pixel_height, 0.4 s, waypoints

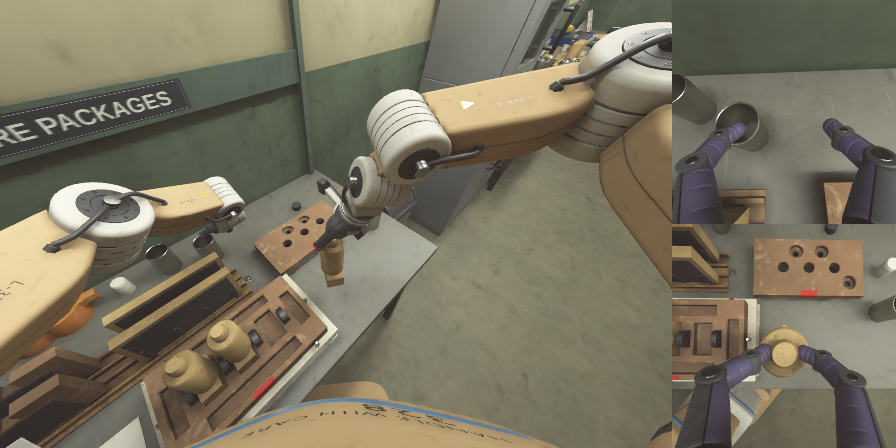R -10 398 316, -28 91 31, 74 0 67, 23, tips 0 -20 145, 0 20 146. L -380 546 492, -50 71 50, 71 0 71, 81, tips 0 49 146, 0 -49 147. Base. Camera 688, 0 74 67, 100 0 0

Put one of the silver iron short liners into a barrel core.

R327239294501500499485t500527486i500460476 L217225142501500499501t500499500i500500500 B464550498
